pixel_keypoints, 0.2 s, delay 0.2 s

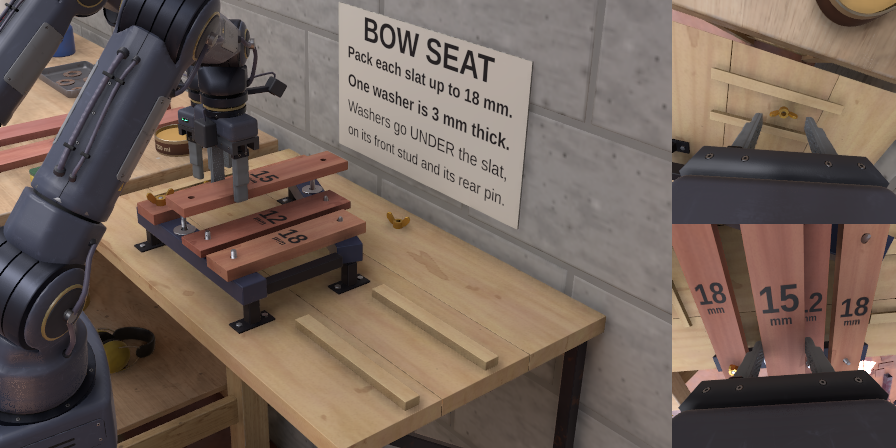R -164 -58 1439, 0 90 44, 60 35 -72, 57. L -229 -107 1747, 1 90 45, 67 -34 67, 61. Base. Camera 735, -1 -89 -45

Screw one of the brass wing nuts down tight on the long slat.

R378331518372430516394450521 L373321500 B500500500
